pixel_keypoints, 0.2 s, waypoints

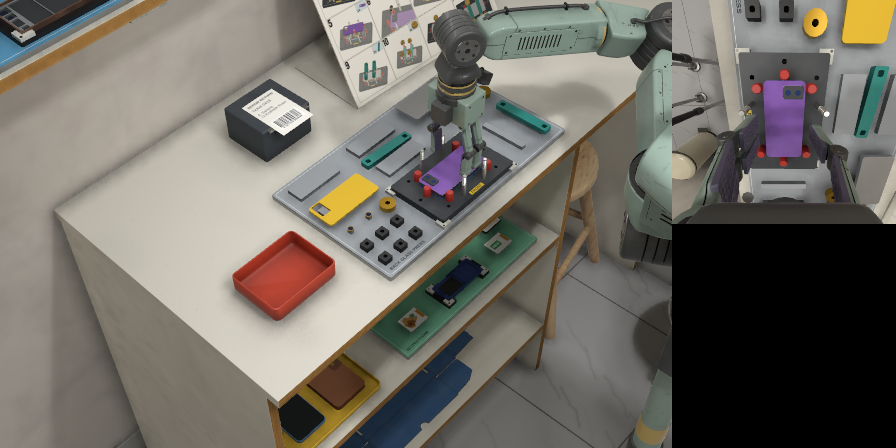R 205 -125 1677, 5 68 73, -72 -49 50, 64. Base. Camera 2080, -5 -68 -73

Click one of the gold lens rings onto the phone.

R608306487616395493597378482 B500500500
